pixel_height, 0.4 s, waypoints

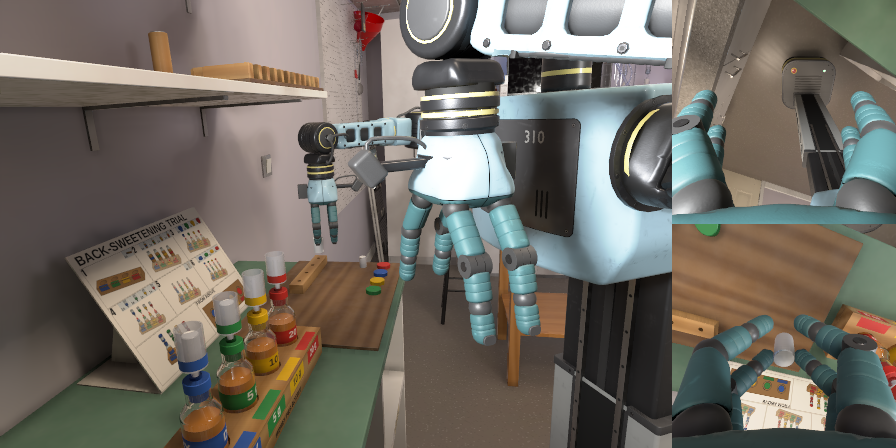R -41 269 953, 0 100 1, 7 1 -100, 17, tips 18 -17 131, 19 16 131, -19 17 131, -19 -17 131. L 97 154 352, 0 100 0, -26 0 96, 112, tips 19 66 131, 19 -66 131, -19 -66 131, -19 66 131. Base. Camera 485, -2 25 97, 100 6 0

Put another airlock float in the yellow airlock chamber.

R295225280499500500499t500500500i500501501m500497499r500503500 L458288330500500500500 B500500500
